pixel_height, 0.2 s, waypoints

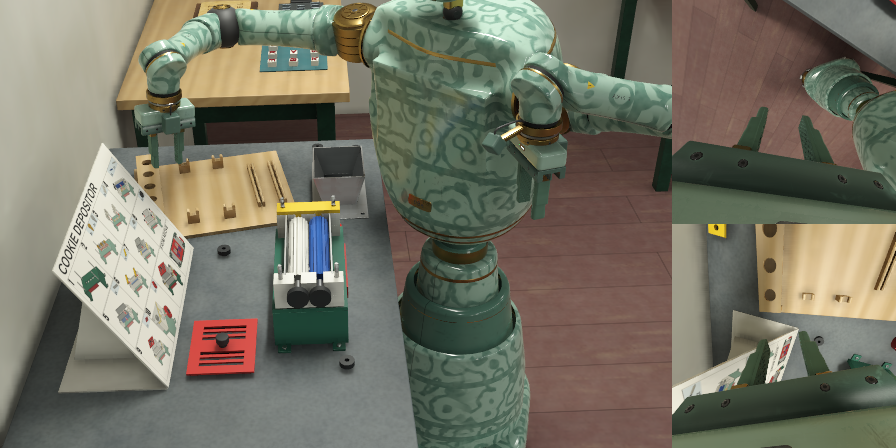R -370 930 1638, -8 100 -4, 87 9 48, 40. L 292 797 1238, 1 100 0, -27 0 96, 42. Base. Camera 1125, -1 56 83, 100 2 0

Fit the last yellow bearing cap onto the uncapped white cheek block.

R163158192500501500500 L530202327 B500500500
